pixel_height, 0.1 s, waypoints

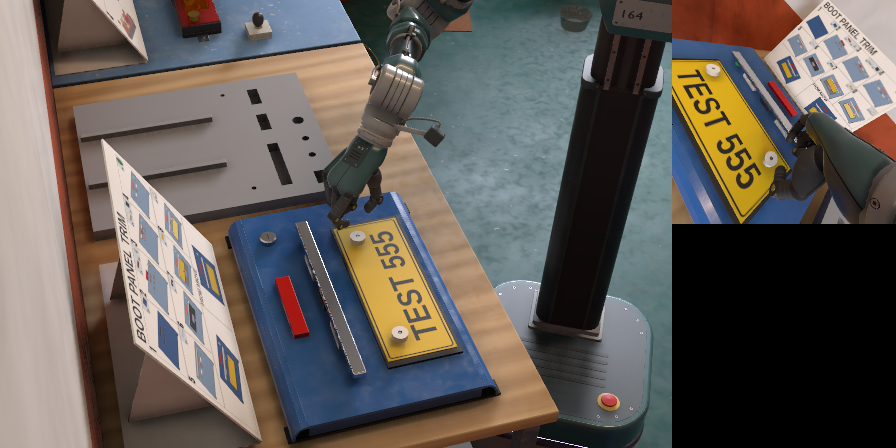R 45 1181 1277, 2 100 -5, -72 -2 -70, 24, tips 16 20 106, 16 74 108, 7 44 74, -10 40 66, -21 39 59. Base. Camera 1271, 1 68 73, 100 -1 0

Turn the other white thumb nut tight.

R356214102500498500505t499495502i498504501m500500500r500500499l499500499 B500500500
